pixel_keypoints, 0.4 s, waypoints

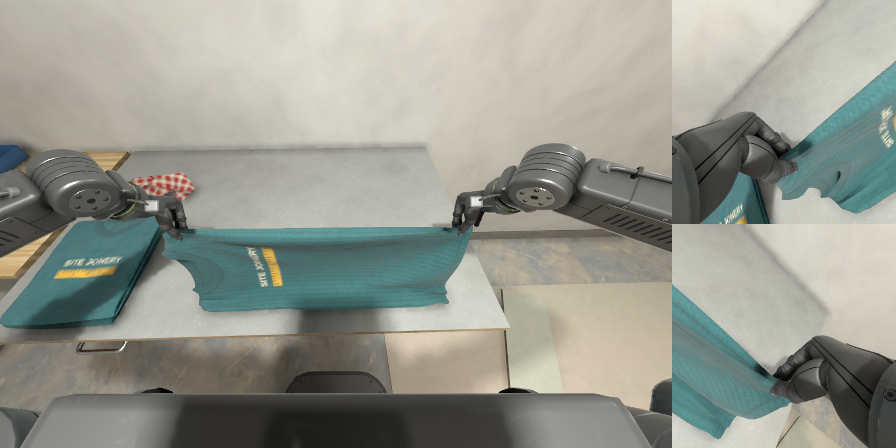R 273 9 497, 0 77 64, -3 -64 77, 0, tips 13 31 105, 19 44 106, 7 44 106, -11 38 102, -23 40 91. L -337 19 488, 1 77 64, 3 64 -77, 0, tips 13 -29 105, 18 -41 105, 3 -41 107, -10 -38 103, -23 -73 92. Base. Head 0 52. Camera 1411, 0 -62 -79

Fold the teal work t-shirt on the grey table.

R661445391638530396634523390t504536479i497478488m497488493r500500500l500500500 L295453388324542382333528400t505466481i497518490m502512493r500499500l500500500
